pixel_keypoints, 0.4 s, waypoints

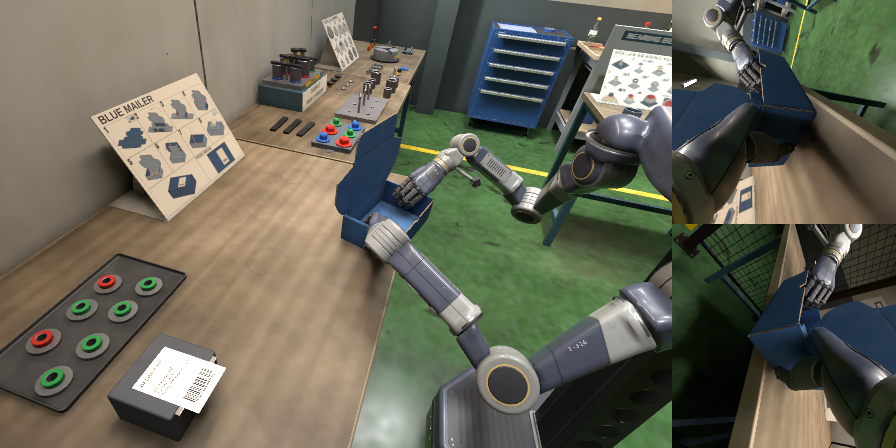R 212 -61 1113, -56 54 63, -50 39 -77, 9, tips 17 44 123, 21 66 124, 4 70 124, -13 69 121, -28 85 110. L 81 53 941, -47 34 82, -60 55 -58, 7, tips 19 -43 125, 21 -65 124, 4 -67 124, -13 -66 121, -28 -68 109. Base. Camera 1481, 8 -79 -61

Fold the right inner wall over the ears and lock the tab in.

R585420501569467495567471502t502526486i500492498m500496499r500497499l500499500 L559507506529533508533526503t500485493i500501500m500500500r500502499l500501501 B500500500
